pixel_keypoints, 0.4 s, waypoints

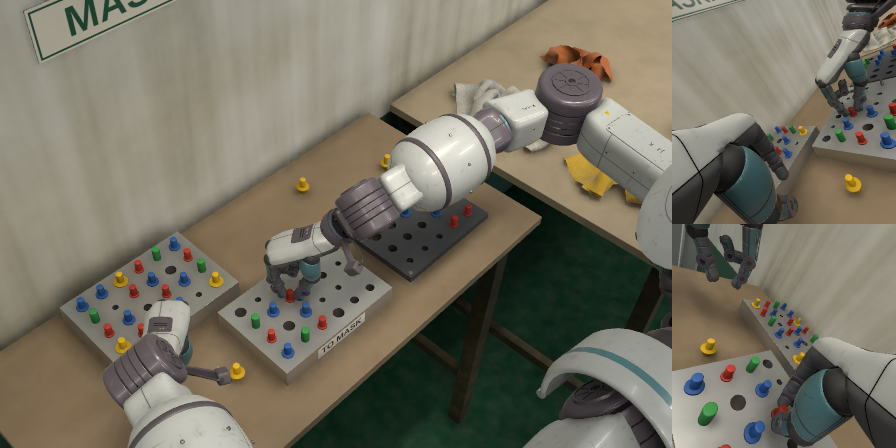R -83 120 1471, -7 68 73, -98 -19 8, 1, tips 22 42 154, 24 73 156, 9 55 83. L -252 208 1302, -5 51 86, 12 86 -50, 11, tips 21 -36 153, 23 -80 155, 9 -54 93. Base. Camera 2031, 1 -69 -72

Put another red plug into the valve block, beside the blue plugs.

R456532500460598500447595500t501496500i500504500m500500500 L335646500344705499344675501t500500500i500500500m500500500 B500500500
